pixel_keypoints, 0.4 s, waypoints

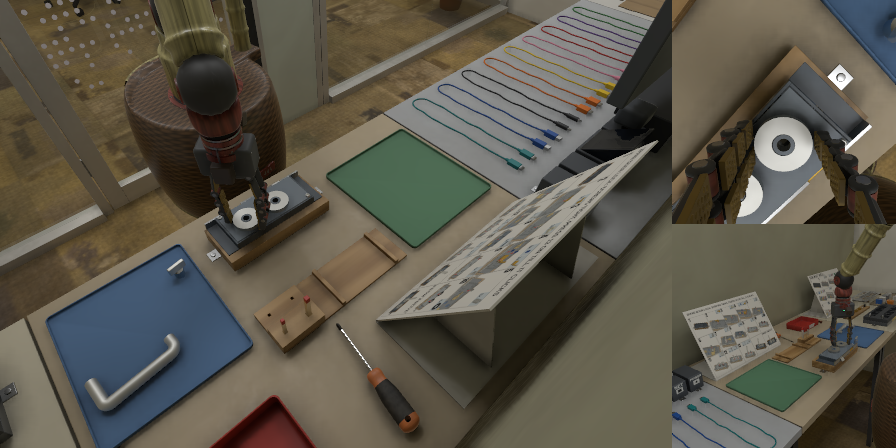R -176 -19 779, 1 63 78, -100 -4 5, 56. Base. Camera 1479, -1 -63 -77

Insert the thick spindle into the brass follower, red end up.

R397403438422476447400477442 B500500500
